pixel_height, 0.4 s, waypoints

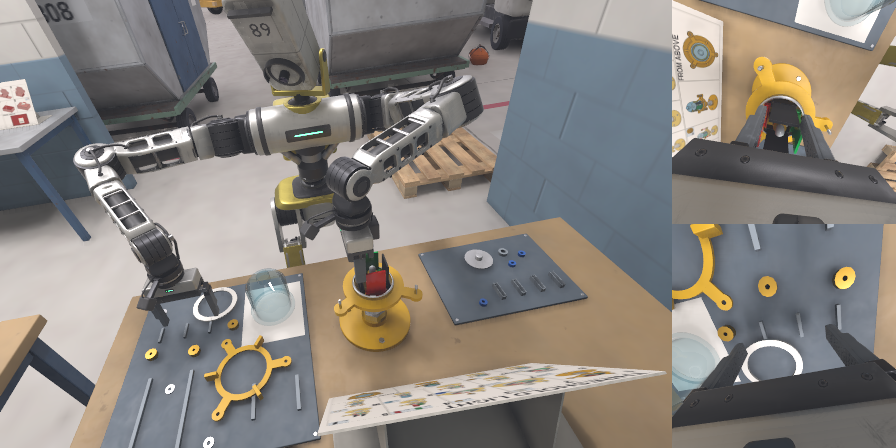R -414 626 473, 3 100 -9, -99 1 -16, 110. L -5 490 466, 1 100 0, -16 0 99, 49. Base. Camera 676, -6 63 78, 100 10 0

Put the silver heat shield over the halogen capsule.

R189314051 L375245220500500500500 B500500500
